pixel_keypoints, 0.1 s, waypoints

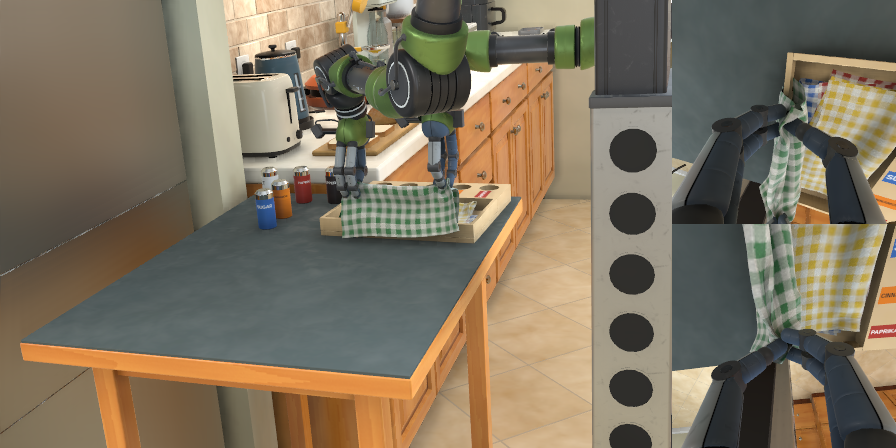R 196 -79 1628, 9 95 30, 40 -31 86, 0, tips 0 -5 143, 12 6 145, -12 7 145. L 32 -64 1697, -2 100 7, 42 -6 91, 0, tips 0 7 143, 12 -6 145, -12 -6 145. Base. Camera 525, -9 -95 -29

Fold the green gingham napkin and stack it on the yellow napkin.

R605344519609437525612431524t500510495i500492497m500492497 L521355514523447518519447518t500490496i500509496m500508497 B500500500
